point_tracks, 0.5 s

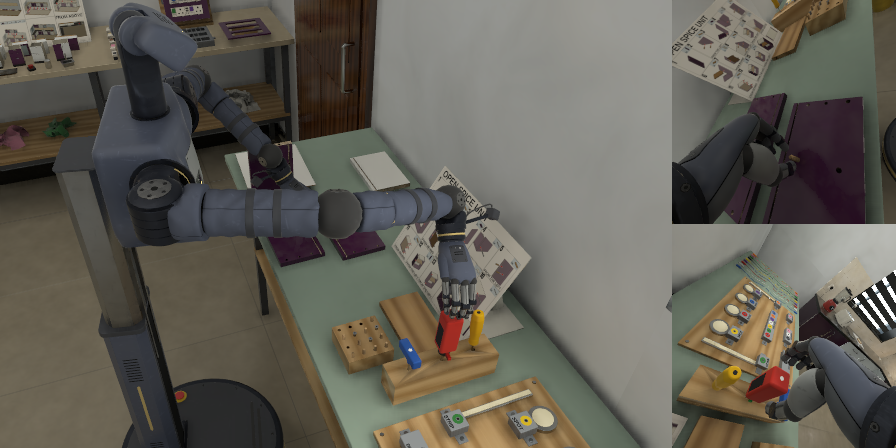R 269 171 1348, -5 85 53, 19 53 -83, 68, tips 15 6 124, 21 88 125, 4 89 125, -13 89 122, -27 91 109. L -114 -9 1882, -1 78 62, -87 -31 38, 8, tips 15 -30 125, 15 -63 125, 6 -44 74, -10 -40 66, -22 -39 59. Base. Camera 2086, 1 -78 -63
0: (465.8, 255.7, 1.285)
1: (449.9, 287.9, 1.384)
2: (463.9, 313.0, 1.312)
3: (0.015, 0.006, 0.124)
4: (0.021, 0.088, 0.125)
5: (0.004, 0.089, 0.125)
6: (-0.013, 0.089, 0.122)
7: (-0.027, 0.091, 0.109)
10: (296.9, 188.4, 1.807)
11: (294.1, 218.8, 1.887)
12: (301.8, 221.6, 1.877)
13: (0.015, -0.030, 0.125)
14: (0.015, -0.063, 0.125)
15: (0.006, -0.044, 0.074)
16: (-0.010, -0.040, 0.066)
17: (-0.022, -0.039, 0.059)
base: (0.000, 0.000, 0.000)

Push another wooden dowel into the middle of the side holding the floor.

0: (465.8, 255.7, 1.285)
1: (449.9, 287.9, 1.384)
2: (463.8, 313.1, 1.312)
3: (0.014, 0.006, 0.124)
10: (291.7, 186.5, 1.812)
11: (289.1, 216.9, 1.892)
12: (296.8, 219.7, 1.882)
15: (0.006, -0.044, 0.075)
17: (-0.021, -0.039, 0.059)
